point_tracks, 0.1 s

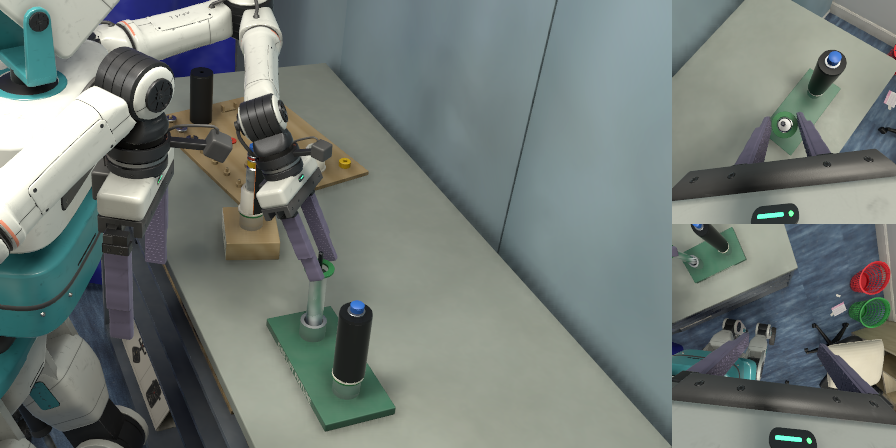R -223 73 1121, -10 82 56, -12 55 -82, 128. L -23 63 1572, 34 86 39, -35 50 -79, 48. Base. Camera 1864, 10 -82 -56
0: (136.9, 199.4, 1.053)
1: (156.1, 249.8, 1.182)
2: (119.6, 329.1, 1.060)
10: (294.0, 197.1, 1.525)
11: (312.6, 273.8, 1.545)
12: (328.2, 251.3, 1.598)
base: (0.000, 0.000, 0.000)

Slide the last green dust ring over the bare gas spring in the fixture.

0: (137.1, 199.3, 1.053)
1: (156.3, 249.7, 1.182)
2: (119.8, 329.0, 1.060)
10: (294.2, 201.2, 1.530)
11: (313.6, 276.2, 1.553)
12: (327.3, 256.4, 1.600)
